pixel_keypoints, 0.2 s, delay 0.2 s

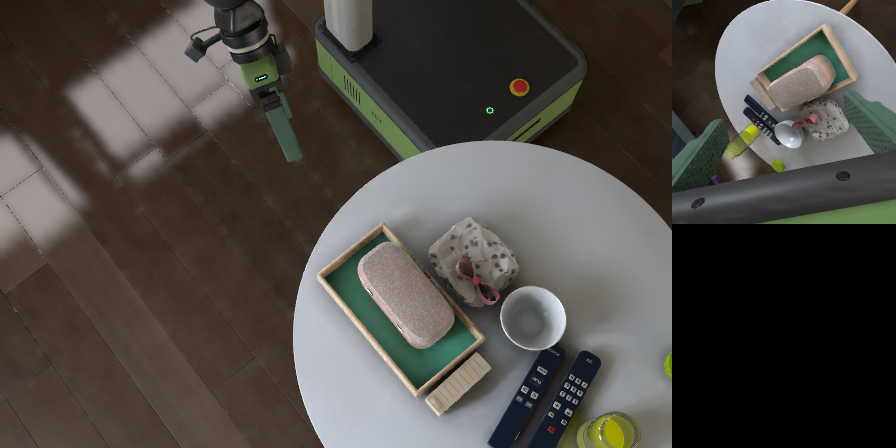R -74 -142 1306, 31 73 61, -17 -59 79, 110. Camera 1616, -5 -32 -95

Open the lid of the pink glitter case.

R451286476519386466457393459
